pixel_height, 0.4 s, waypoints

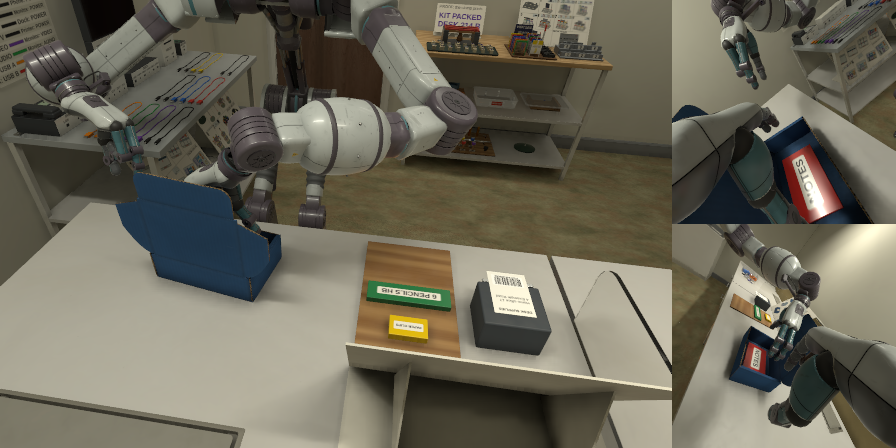R -443 484 814, 15 96 -25, 81 -26 -52, 44, tips 22 14 153, 22 102 155, 9 54 93. L -234 552 721, -2 100 -1, 95 1 -31, 119, tips 21 30 142, 30 -146 143, 6 -147 144. Base. Camera 681, 2 61 79, 100 -3 0

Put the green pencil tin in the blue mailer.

R125167196500500500499t500500500i500500500m500500501 L260222135501473500500t500489507i500516511m500515510 B500500500
